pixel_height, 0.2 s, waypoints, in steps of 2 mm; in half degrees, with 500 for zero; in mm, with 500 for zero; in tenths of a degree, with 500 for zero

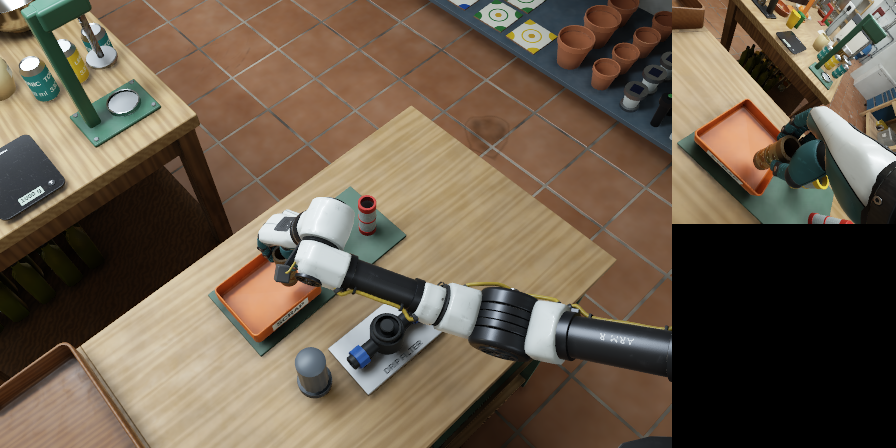R -150 1011 563, 0 100 0, -83 0 56, 29, tips 15 27 124, 22 70 126, 4 71 125, -13 65 121, -28 67 109. Base. Camera 2012, -4 84 53, 100 5 0

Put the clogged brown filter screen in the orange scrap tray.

R283261498500500500485t503528490i499481495m500490497l500500500 B500500500
